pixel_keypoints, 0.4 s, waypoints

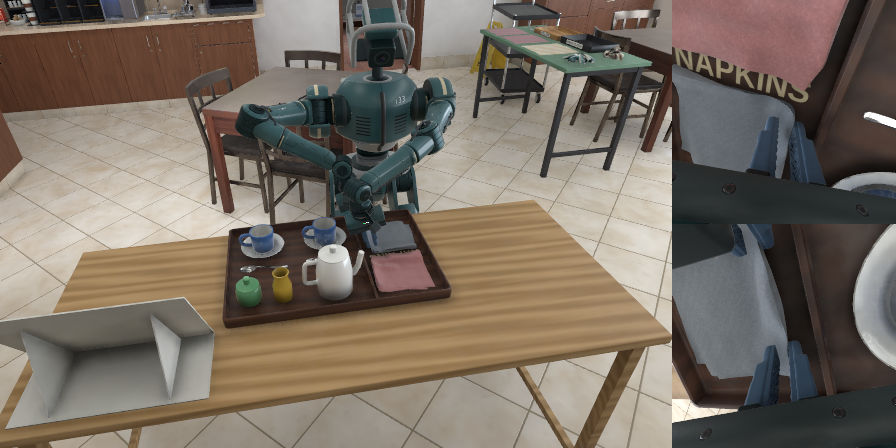R 90 -2 1469, 34 83 45, -94 34 8, 11. L 108 56 1384, 24 71 66, -96 28 4, 13. Base. Camera 863, -4 -83 -56

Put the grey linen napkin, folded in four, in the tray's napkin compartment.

R515449499532494499520500500 L526483500527528499540523499 B500500500
